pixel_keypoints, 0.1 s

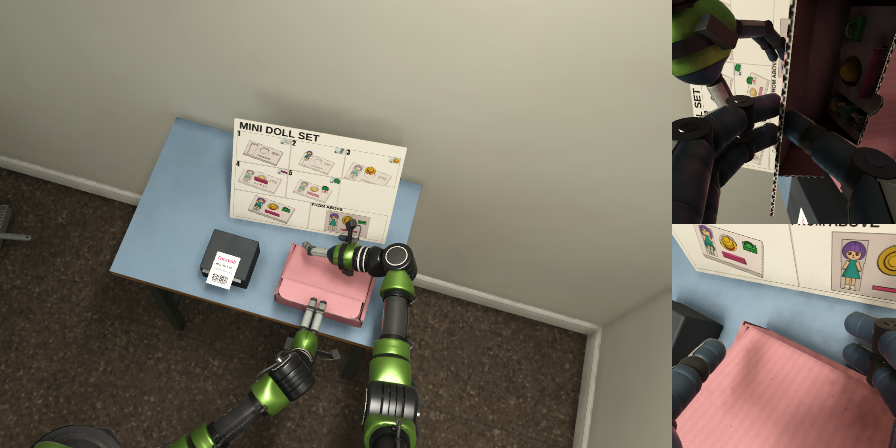R -26 50 1661, -47 -20 86, 88 -7 46, 80, tips 0 -49 145, 12 48 146, -12 48 147. L -43 193 1568, 25 -72 65, -15 63 76, 0, tips 0 5 144, 12 -9 146, -12 -9 147. Base. Camera 2477, 6 -38 -92

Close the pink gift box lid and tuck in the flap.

R512547503469532502507527504t500500500i500500500m500500500 L466687500480626500481619500t500480488i500514494m500517493 B500500500
